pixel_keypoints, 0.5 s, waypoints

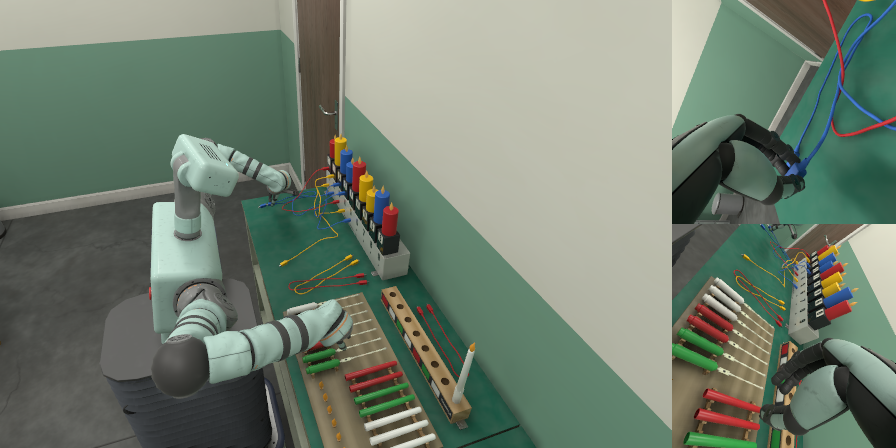R 21 279 1021, 19 80 57, 13 -59 80, 21, tips 13 22 104, 20 56 105, 6 56 105. L -270 -91 1802, -24 76 60, 23 65 -73, 8, tips 12 -28 104, 20 -48 106, 5 -49 104. Base. Camera 1076, 0 -80 -60

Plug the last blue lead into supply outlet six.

R498621499507684497508661502t501499500i500501500m500500500 L445439479441473486442470481t501490497i499507498m500504498 B500500500
